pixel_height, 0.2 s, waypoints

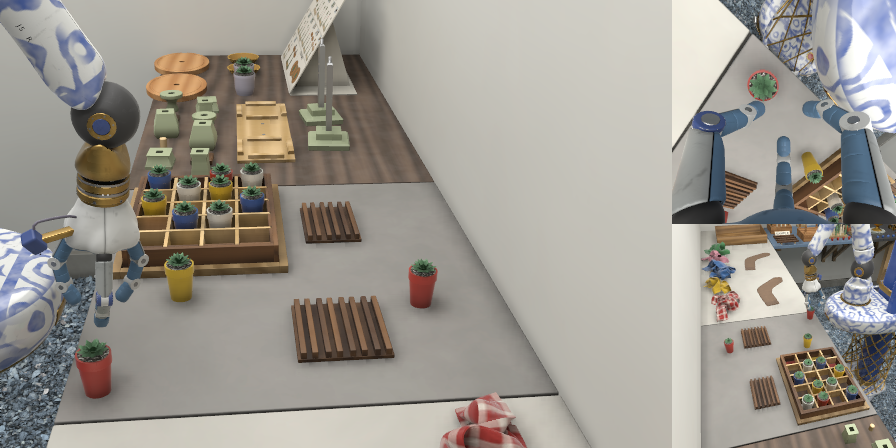R -287 527 846, -15 99 4, -32 -8 94, 50, tips 0 -33 147, 28 16 147, -29 16 146. Base. Camera 639, 1 44 90, 100 -2 0

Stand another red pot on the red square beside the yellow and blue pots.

R089318105499500501499i500500500m500500500
